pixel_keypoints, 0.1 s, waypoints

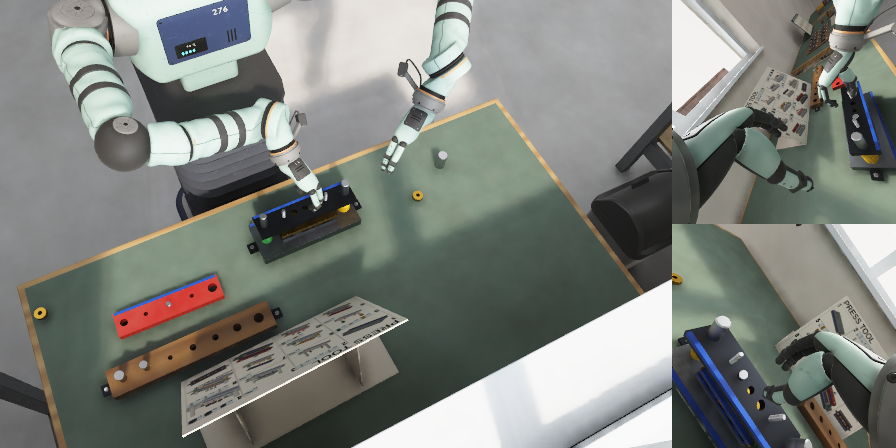R -62 -56 1229, -2 51 86, 64 67 -37, 32, tips 13 15 105, 20 60 105, 6 60 105. L 122 -141 1156, -17 54 82, 45 -70 55, 69, tips 13 2 105, 20 -80 105, 5 -81 105. Base. Camera 1229, 4 -45 -89

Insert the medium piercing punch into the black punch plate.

R441447474437483475451505477t500502500i500501500m500501500 L574335499567374501549419498t500501500i500499500m500500500 B500500500
